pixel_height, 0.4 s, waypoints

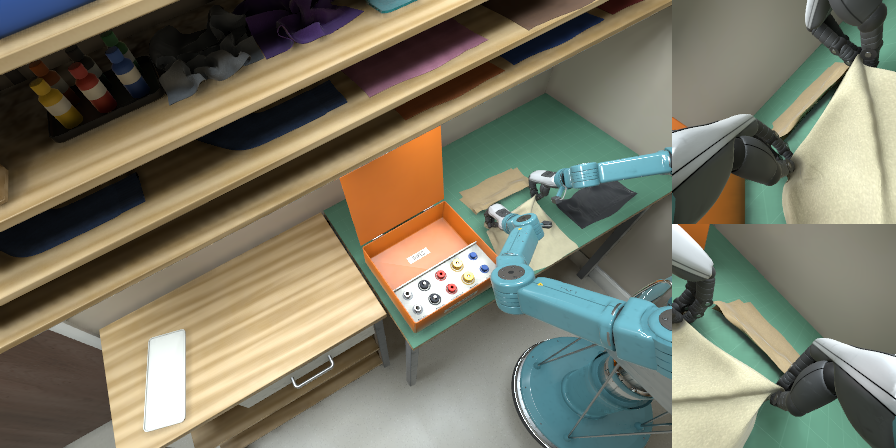R 508 1130 791, 0 100 0, -49 0 87, 0, tips 13 35 124, 17 47 124, 3 45 125. L 359 1155 703, -6 99 14, 36 16 -92, 0, tips 16 -47 122, 21 -59 125, 4 -48 124. Base. Camera 1178, -13 83 55, 99 16 0

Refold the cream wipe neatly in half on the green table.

R533194047499500500500t504516495i502488494m501495497 L492224021500500500500t500495498i499506498m500499500 B500499500
